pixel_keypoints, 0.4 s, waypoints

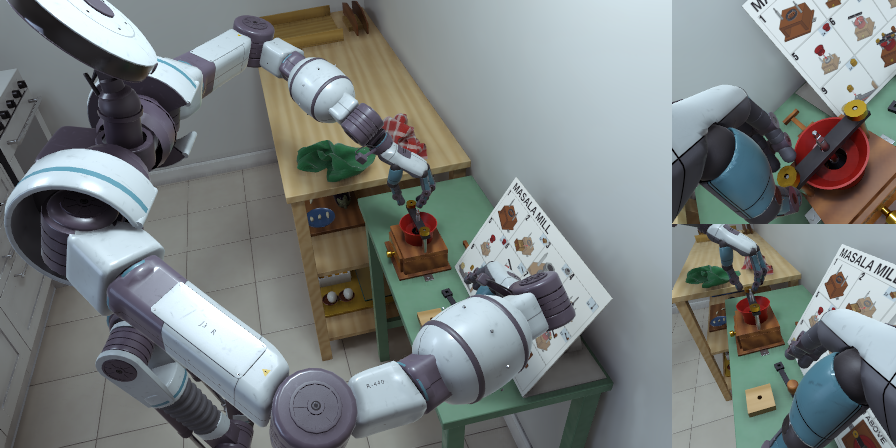R 275 168 1207, -44 55 71, 35 -62 70, 119, tips 21 -14 152, 30 130 154, 6 130 154. L 202 -67 1558, 10 77 63, -99 1 15, 28, tips 21 -33 153, 34 -82 155, 9 -82 155. Base. Camera 1111, -11 -77 -63

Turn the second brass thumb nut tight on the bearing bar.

R666576500622654500635583500t500500500i500500500m500500500 L572409502566466500581462505t500499500i500499500m500500500 B500500500
